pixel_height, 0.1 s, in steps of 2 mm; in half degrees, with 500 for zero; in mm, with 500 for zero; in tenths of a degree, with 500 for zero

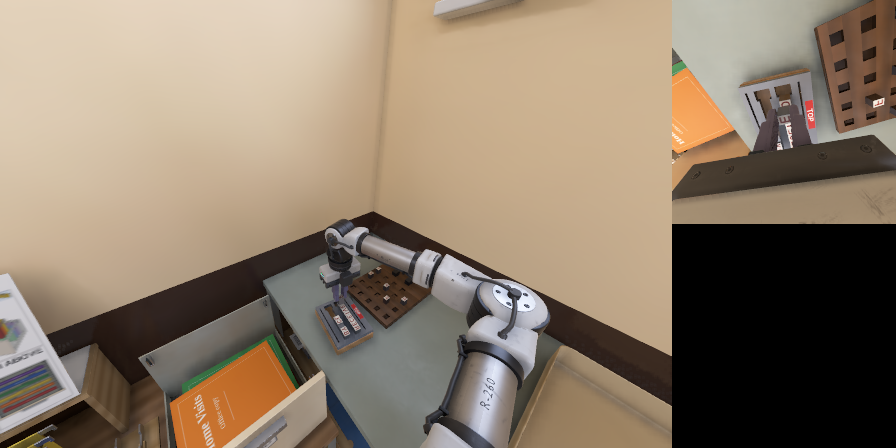R 12 533 496, 0 100 0, 88 0 48, 17. Base. Camera 1424, 0 49 87, 100 0 0

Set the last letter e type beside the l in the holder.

R334302443499501500483 B500500500
